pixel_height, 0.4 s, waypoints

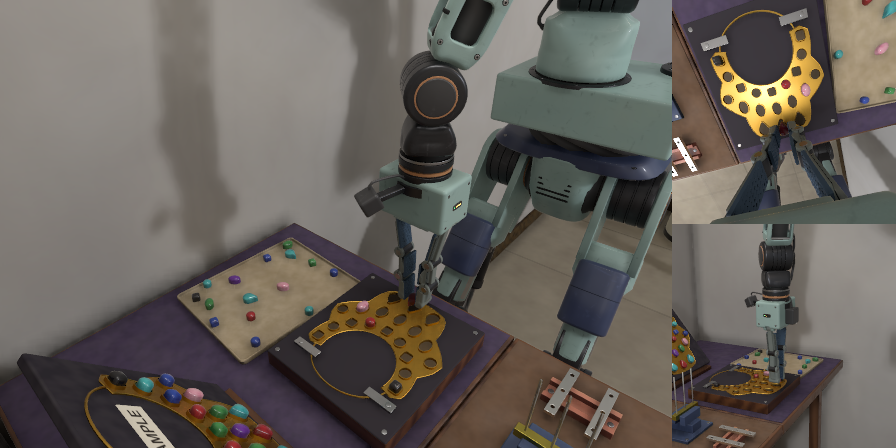R 99 430 501, 0 100 1, -72 0 69, 16. Base. Camera 494, -2 54 84, 100 3 0

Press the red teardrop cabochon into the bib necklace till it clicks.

R415288061500499499494 B500500500
